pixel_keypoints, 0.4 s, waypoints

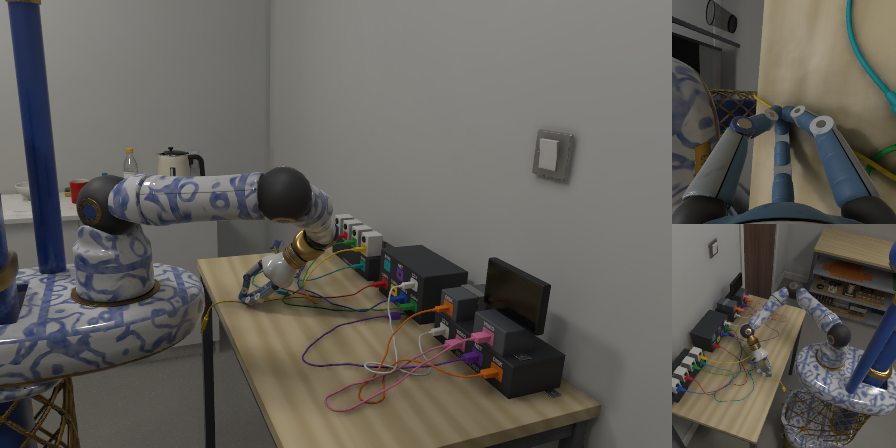R -214 178 1300, -73 63 27, 67 73 11, 0, tips 0 -9 150, 6 1 148, -6 0 148. Base. Camera 547, 4 -96 -27

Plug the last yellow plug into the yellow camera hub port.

R462571480424611487430620486t500512494i490498496m511497494
